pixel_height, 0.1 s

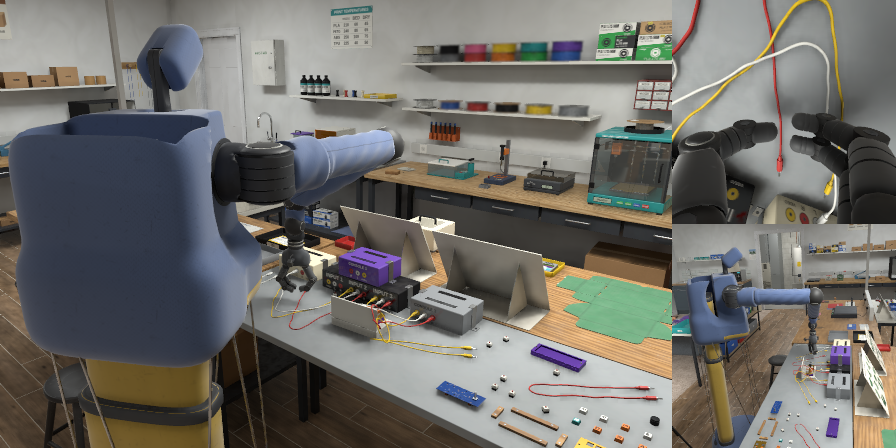R -161 843 1857, 0 100 1, -96 -1 28, 15, tips 0 -19 159, 15 18 160, -15 18 160. Base. Camera 890, 0 30 95, 100 1 0

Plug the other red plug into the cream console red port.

R297289045500500500501t500499499i500500500m500500500 B500500500
